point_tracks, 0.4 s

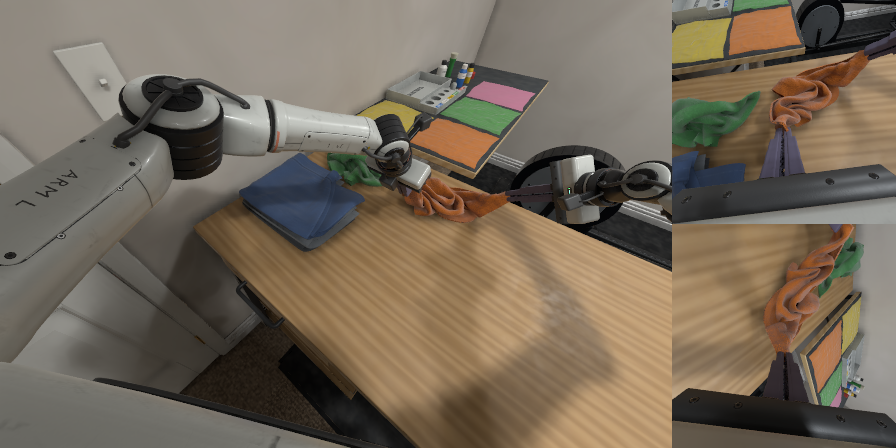R 456 -73 642, -17 -4 98, -18 -98 -7, 3. L 181 -89 655, 37 21 91, 76 49 -42, 3. Base. Head 11 49. Camera 1341, 0 -66 -75
0: (561.9, 190.4, 0.523)
1: (512.8, 199.1, 0.642)
2: (511.6, 190.2, 0.641)
10: (397.8, 170.7, 0.546)
11: (408.0, 190.9, 0.650)
12: (400.4, 187.1, 0.659)
base: (0.000, 0.000, 0.000)
head: (0.199, 0.852)

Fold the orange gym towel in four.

0: (596.0, 181.7, 0.459)
1: (536.2, 193.0, 0.578)
2: (536.0, 181.8, 0.577)
10: (402.2, 150.2, 0.499)
11: (411.8, 176.4, 0.603)
12: (406.0, 171.3, 0.611)
head: (0.197, 0.852)
